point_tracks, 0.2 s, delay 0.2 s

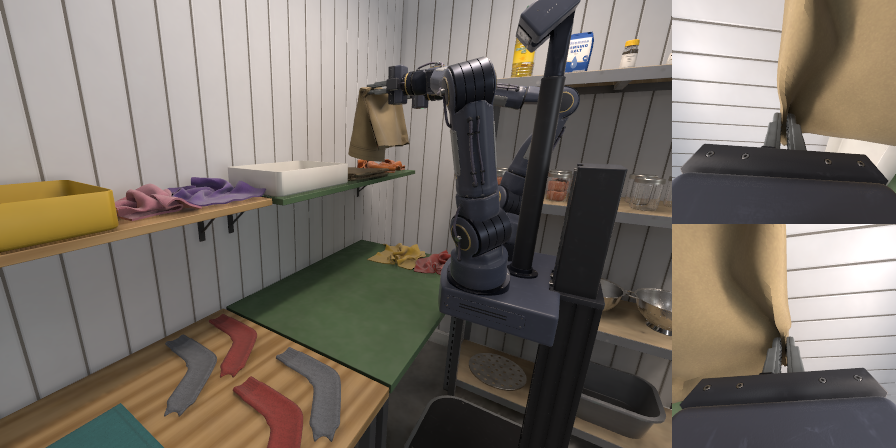R 230 -493 1225, -82 -12 56, -3 -97 -25, 7. L 118 -450 1072, -82 -12 57, 3 97 25, 8. Base. Camera 585, 1 -96 -27
0: (425.8, 90.5, 1.157)
1: (395.1, 97.7, 1.229)
2: (395.2, 90.2, 1.222)
10: (404.0, 83.8, 1.005)
11: (370.4, 92.8, 1.076)
12: (370.4, 83.9, 1.069)
base: (0.000, 0.000, 0.000)

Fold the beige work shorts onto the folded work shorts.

0: (425.1, 90.6, 1.159)
1: (394.4, 97.2, 1.230)
2: (394.6, 90.5, 1.224)
10: (403.2, 83.9, 1.006)
11: (369.6, 92.4, 1.077)
12: (369.6, 84.2, 1.071)
